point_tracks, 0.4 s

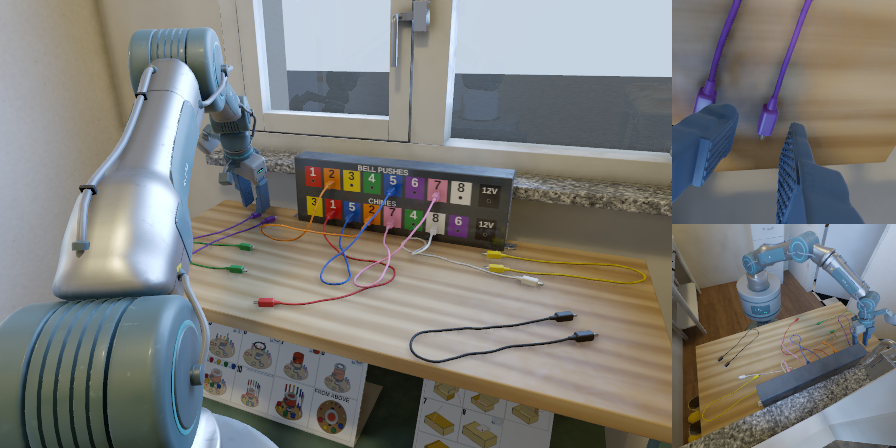R -212 -57 1172, 3 69 73, -81 -41 42, 34. Base. Camera 460, -3 -91 -40
0: (240.2, 161.7, 1.084)
1: (256.9, 204.1, 1.160)
2: (240.9, 195.5, 1.183)
base: (0.000, 0.000, 0.000)

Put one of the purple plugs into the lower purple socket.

0: (241.4, 166.2, 1.090)
1: (255.3, 206.8, 1.169)
2: (244.5, 200.9, 1.185)
